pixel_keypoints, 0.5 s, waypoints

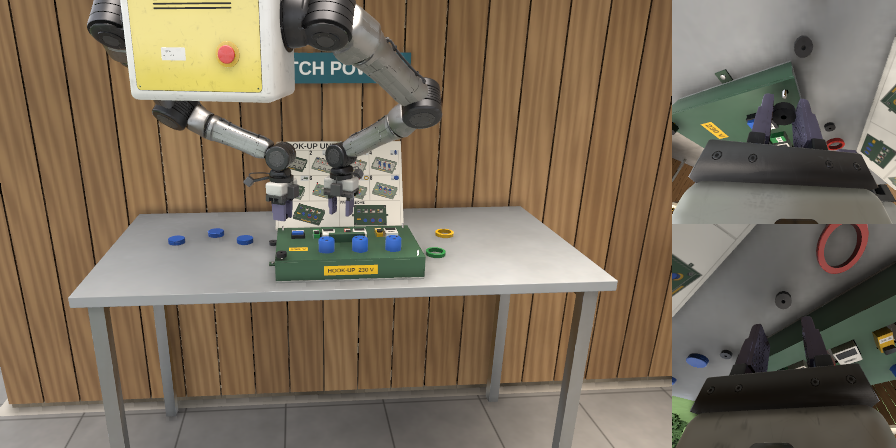R 16 -42 1689, 0 94 33, 92 13 -36, 42. L -155 -27 1611, 0 95 33, 42 -30 86, 26. Base. Camera 614, 0 -94 -33

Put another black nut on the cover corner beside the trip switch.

R504436507 L445425500448483493444487507 B500500500
